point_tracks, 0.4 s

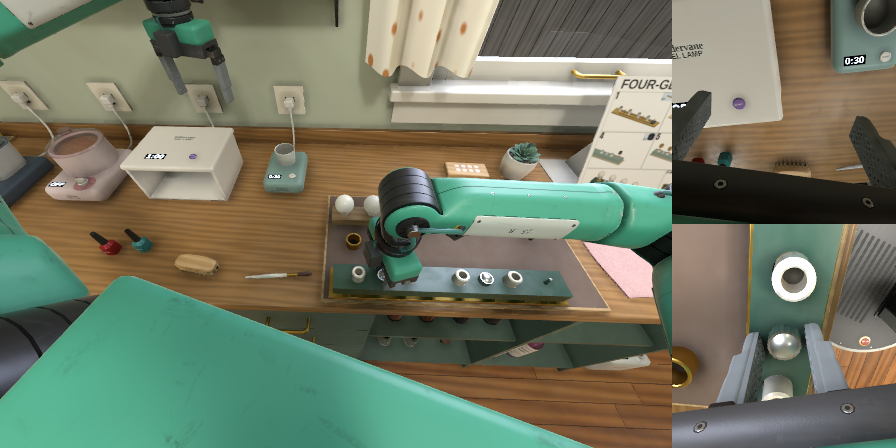R 93 100 491, 0 61 80, 25 77 -59, 33. L -281 -282 532, 0 61 79, 95 25 -20, 110. Base. Camera 1368, 0 -61 -79
0: (393.8, 239.9, 0.396)
1: (377.8, 262.0, 0.507)
2: (387.7, 286.1, 0.476)
10: (174.4, 19.6, 0.438)
11: (229.4, 95.1, 0.520)
12: (177.8, 86.0, 0.545)
base: (0.000, 0.000, 0.000)

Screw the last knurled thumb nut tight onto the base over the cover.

0: (394.0, 240.1, 0.397)
1: (371.9, 265.9, 0.503)
2: (394.7, 281.9, 0.482)
10: (174.5, 19.5, 0.437)
11: (229.4, 95.0, 0.519)
12: (177.8, 85.9, 0.545)
